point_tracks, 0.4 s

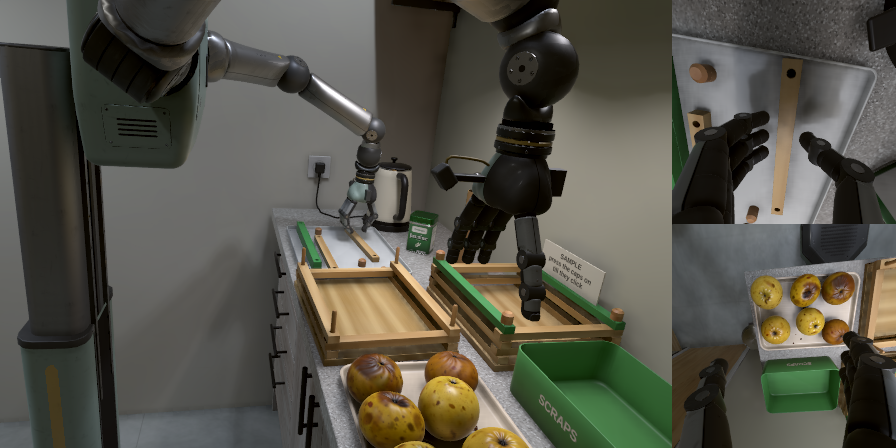R 191 61 578, -9 95 31, -19 -32 93, 126, tips 0 -75 145, 23 74 147, 0 74 147, -23 74 147. L 66 9 1536, -15 95 29, 95 5 32, 34, tips 0 27 145, 23 -25 147, 0 -25 147, -23 -25 146. Base. Camera 521, 8 -95 -31
0: (515.4, 175.8, 0.541)
1: (529.9, 303.2, 0.510)
2: (468.1, 251.6, 0.645)
3: (0.000, -0.075, 0.145)
4: (0.023, 0.074, 0.147)
5: (0.000, 0.074, 0.147)
6: (-0.023, 0.074, 0.147)
10: (361.9, 189.2, 1.501)
11: (363.7, 226.3, 1.544)
12: (347.7, 225.4, 1.527)
13: (0.000, 0.027, 0.145)
14: (0.023, -0.025, 0.147)
15: (0.000, -0.025, 0.147)
16: (-0.023, -0.025, 0.146)
base: (0.000, 0.000, 0.000)

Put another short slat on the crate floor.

0: (515.5, 176.0, 0.541)
1: (530.0, 303.5, 0.509)
2: (468.2, 251.8, 0.645)
10: (361.9, 190.5, 1.504)
11: (363.6, 227.5, 1.547)
12: (347.5, 226.6, 1.529)
13: (0.000, 0.028, 0.145)
